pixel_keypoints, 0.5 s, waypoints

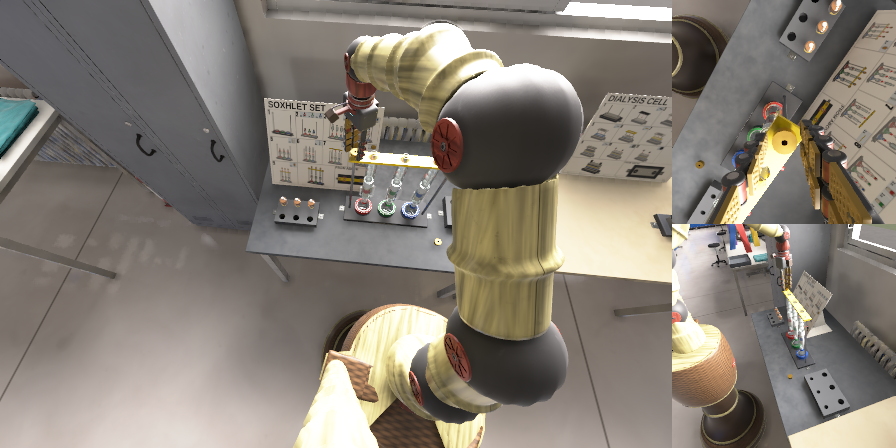R 60 -228 792, 0 42 91, -49 -79 36, 36. Base. Camera 1736, 0 -42 -91

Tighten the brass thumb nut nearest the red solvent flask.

R522342501527387515510389487 B500500500
